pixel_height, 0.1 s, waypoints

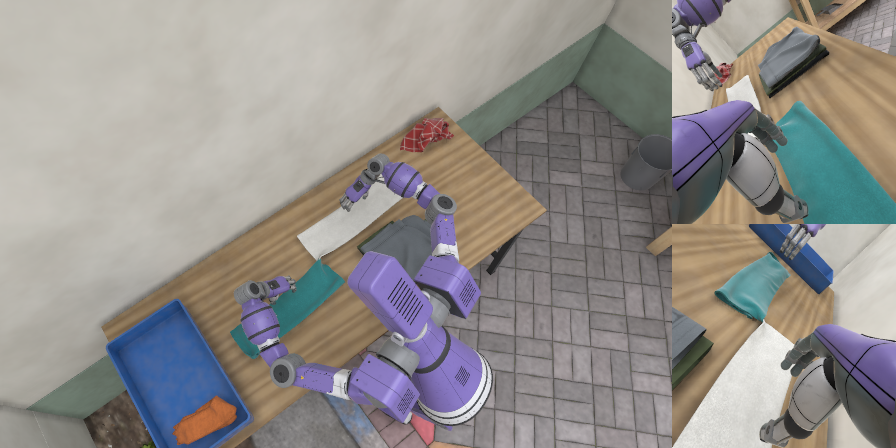R -4 1832 964, -6 99 8, -80 0 -60, 69, tips 15 5 124, 21 89 125, 4 89 125, -13 90 122. L -283 1831 577, 0 100 0, -80 0 -60, 69, tips 15 -5 125, 21 -89 125, 4 -89 125, -13 -89 122. Base. Camera 1983, -4 90 43, 100 5 0

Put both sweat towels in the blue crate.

R355202146500500500499t500500500i500500500m500500500r500500500 L283296147500499500501t500500500i500500500m500500500r500501500 B500501500
